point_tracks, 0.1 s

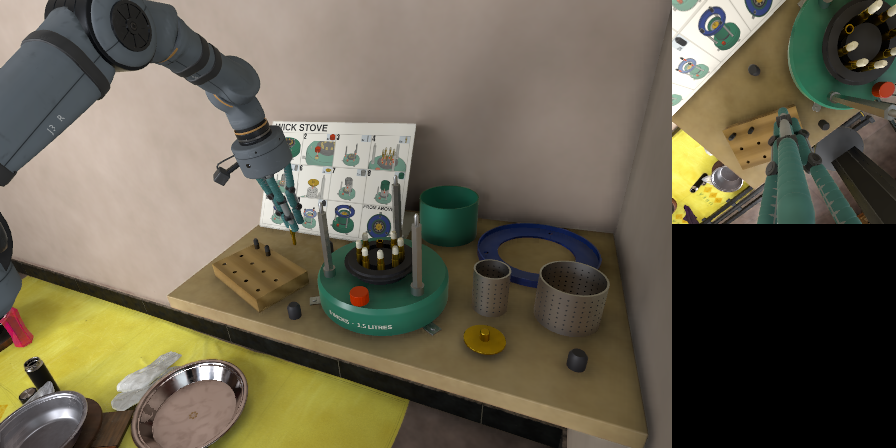R -89 -5 848, 29 78 56, 88 1 -47, 14. Base. Camera 523, -11 -88 -46
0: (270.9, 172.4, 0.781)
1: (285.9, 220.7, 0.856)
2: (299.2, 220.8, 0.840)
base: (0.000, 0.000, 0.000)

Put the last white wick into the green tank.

0: (296.1, 165.1, 0.770)
1: (311.1, 214.6, 0.843)
2: (322.3, 214.8, 0.829)
